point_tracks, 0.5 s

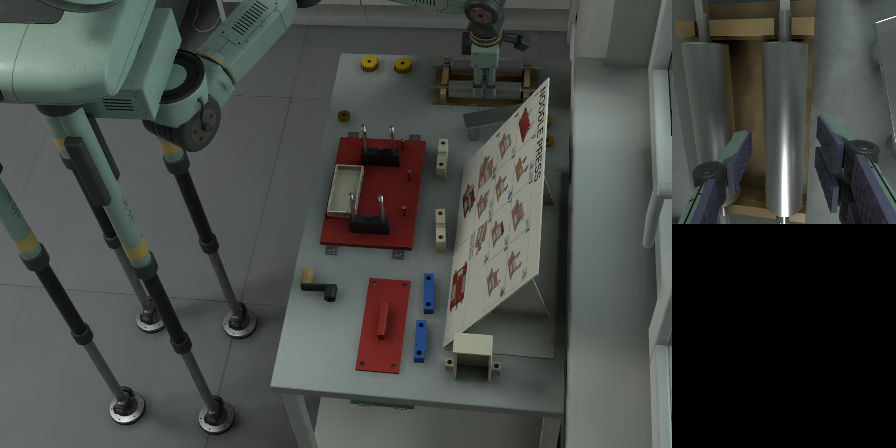R 310 -300 2049, 13 46 88, -13 89 -44, 49. Base. Camera 1560, -11 -59 -80
0: (484.9, 42.3, 1.944)
1: (485.6, 64.6, 2.065)
2: (483.4, 92.1, 2.034)
base: (0.000, 0.000, 0.000)

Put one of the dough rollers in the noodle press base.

0: (484.7, 51.6, 1.969)
1: (485.6, 73.1, 2.090)
2: (483.3, 100.3, 2.059)
